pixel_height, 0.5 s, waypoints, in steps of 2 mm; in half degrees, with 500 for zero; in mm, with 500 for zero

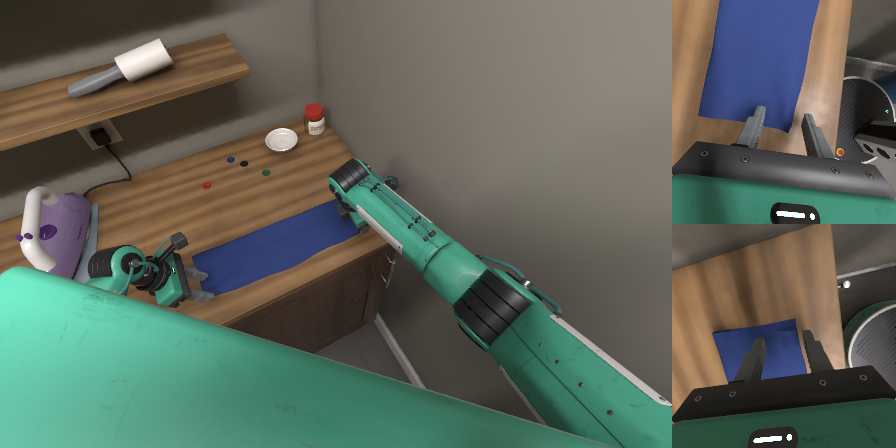R 60 759 514, 14 97 18, 44 10 -89, 48. L -303 759 332, 45 87 19, 45 -3 -89, 48. Camera 1637, 0 83 55, 100 0 0

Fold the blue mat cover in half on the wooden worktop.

R361207476519504481556 L194276476515500508556
